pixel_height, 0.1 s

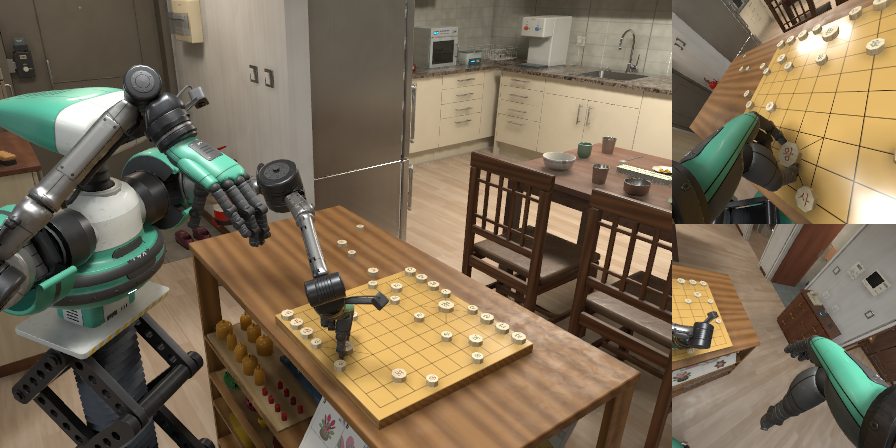R -165 323 740, 0 100 0, 93 0 -37, 96, tips 15 -12 123, 21 106 124, 4 106 125, -13 107 122, -28 104 102. L 5 712 985, 0 100 0, -19 -1 -98, 22, tips 16 -21 124, 16 -71 125, 6 -45 63, -10 -43 56, -22 -42 51. Base. Camera 751, -1 40 92, 100 2 0

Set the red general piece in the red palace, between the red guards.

R227226428 L343340048500500500508t500506500i500493501m500500503r500502502l501501501 B500500500
